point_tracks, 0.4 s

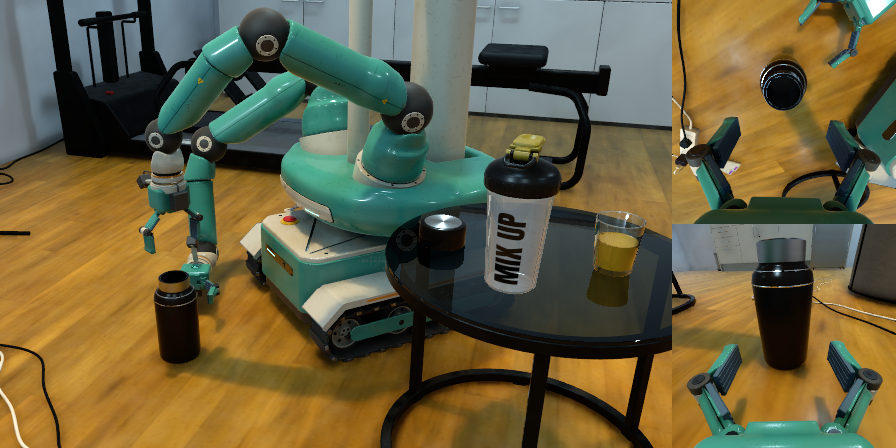R -347 175 1574, -1 41 -91, -100 -1 0, 96. L -338 44 1414, -1 93 37, 72 -25 64, 96. Camera 846, 1 -93 -38
0: (195.6, 273.6, 1.683)
1: (210.5, 298.7, 1.574)
2: (160.6, 298.0, 1.574)
10: (167.9, 189.6, 1.369)
11: (196.5, 236.7, 1.451)
12: (147.8, 251.9, 1.377)

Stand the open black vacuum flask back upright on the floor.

0: (195.6, 273.4, 1.683)
1: (210.5, 298.5, 1.574)
2: (160.6, 297.8, 1.574)
10: (166.7, 203.1, 1.386)
11: (194.7, 248.9, 1.469)
12: (146.5, 264.4, 1.394)
